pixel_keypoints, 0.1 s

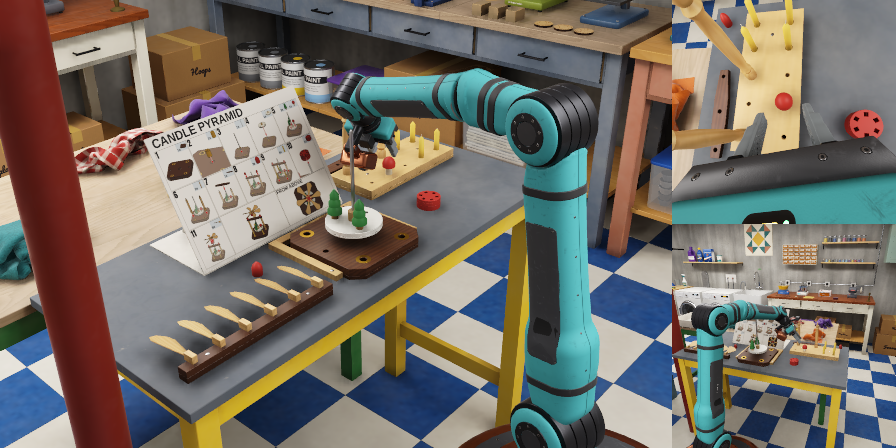R 112 -180 1968, 32 43 84, 87 21 -44, 51. Base. Camera 904, -3 -88 -48

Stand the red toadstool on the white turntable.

R533353506533388505559396506 B500500500
